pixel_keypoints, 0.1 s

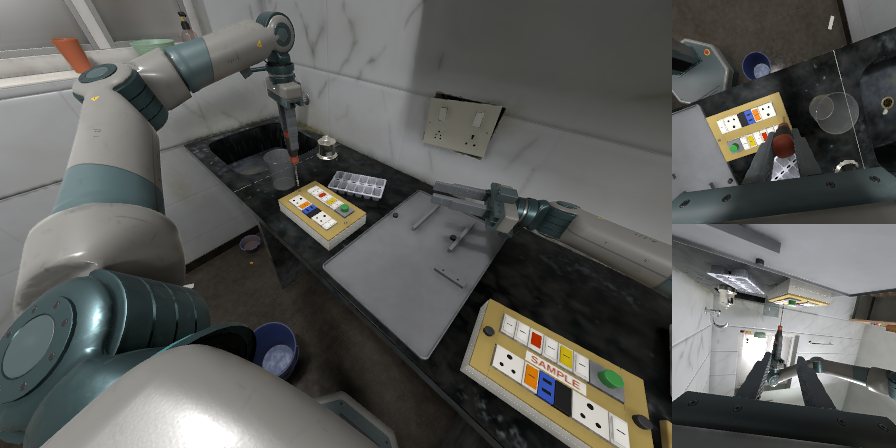R 262 -81 576, -92 -28 28, -40 66 -64, 46. L -137 -249 689, 0 70 71, -55 -59 59, 30. Base. Camera 1388, 0 -70 -71

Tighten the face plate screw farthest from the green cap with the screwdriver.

R651469500601441500599463500 L449314498450377485460380512 B500500500
